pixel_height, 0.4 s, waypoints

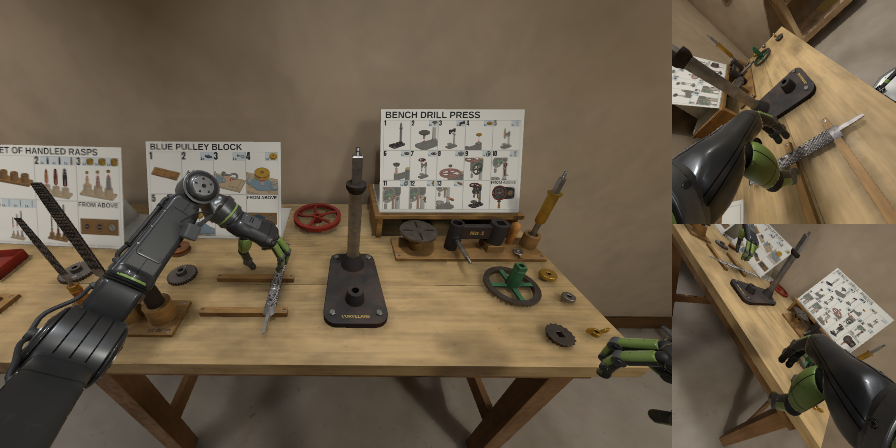R 415 399 167, -13 97 21, -50 -25 83, 48, tips 15 16 124, 24 78 125, 6 79 125, -10 41 65, -21 39 60. L -166 432 454, 1 100 3, -100 1 -2, 48, tips 15 -16 124, 24 -78 125, 6 -78 126, -10 -40 66, -22 -39 60. Base. Camera 515, 0 57 82, 100 0 0

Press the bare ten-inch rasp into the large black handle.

R634390116500500500501t500500500r500500500l501500500 L267265077496500500501t500500500i500500500m500500500r500500500l500500500 B500500500
